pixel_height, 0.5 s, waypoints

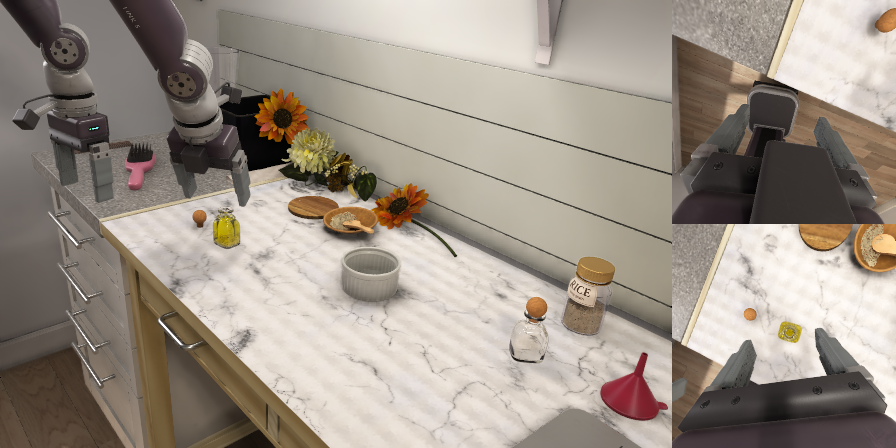R -177 362 870, 8 93 36, 97 1 -23, 83. L -402 374 903, 0 100 0, 79 0 -61, 94. Camera 463, 2 43 90, 100 -5 0

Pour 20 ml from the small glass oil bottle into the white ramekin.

R219193095514542493482 L085184089
